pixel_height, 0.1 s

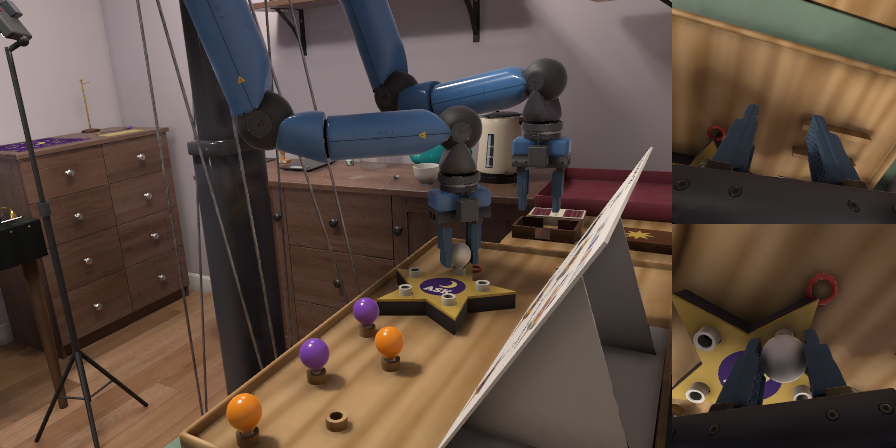R 191 350 923, 0 100 0, 98 0 19, 39. L 359 288 1008, -1 100 0, 89 0 -46, 48. Base. Camera 417, -2 29 96, 100 7 0

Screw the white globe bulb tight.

R458256066500558501496 L538203128 B500500500
